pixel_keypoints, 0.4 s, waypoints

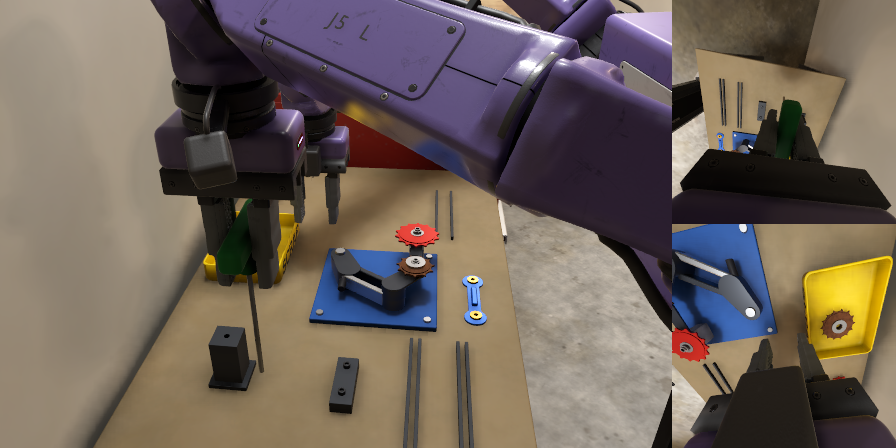R -28 -17 872, 4 86 51, -99 -4 14, 38. L -70 33 484, 3 86 51, -99 -5 14, 21. Base. Camera 506, -3 -86 -51

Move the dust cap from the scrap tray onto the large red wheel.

R411383545438496542401493542 L393347499400559496424562503 B500500500
